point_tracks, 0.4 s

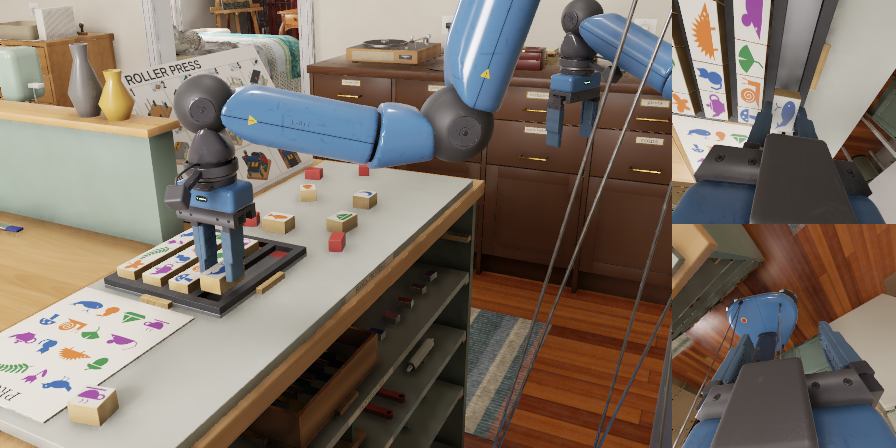R 464 -175 1348, 3 93 37, 81 -24 54, 94. L -156 59 927, 3 93 37, 88 15 -46, 33. Base. Camera 456, -3 -93 -37
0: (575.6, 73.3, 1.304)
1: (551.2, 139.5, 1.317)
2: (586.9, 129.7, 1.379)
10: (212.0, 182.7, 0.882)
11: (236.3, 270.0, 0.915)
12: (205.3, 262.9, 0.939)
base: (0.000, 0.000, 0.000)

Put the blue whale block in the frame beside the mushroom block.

10: (210.8, 189.1, 0.881)
11: (232.5, 275.6, 0.916)
12: (206.7, 269.6, 0.936)
